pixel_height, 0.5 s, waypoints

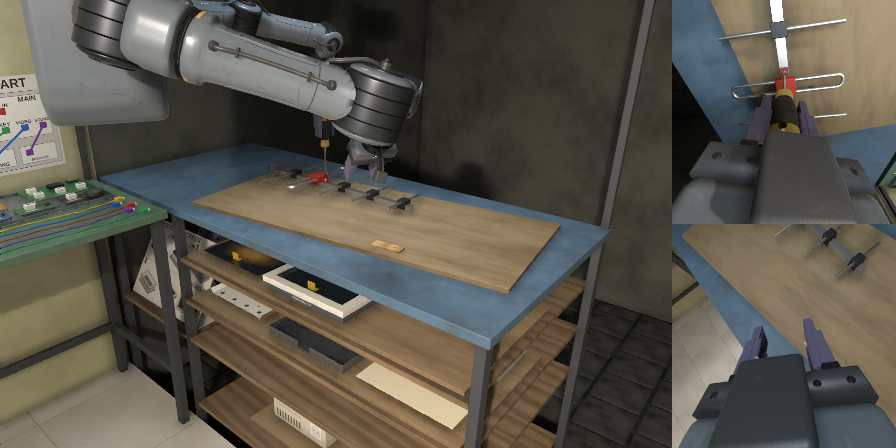R 55 357 1203, -22 71 67, 95 0 31, 50. L -37 372 1682, 0 100 0, -87 0 -50, 33. Base. Camera 568, 0 38 93, 100 0 0

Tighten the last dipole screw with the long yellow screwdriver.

R360170211500500500500 L324131196500374501490 B500500500
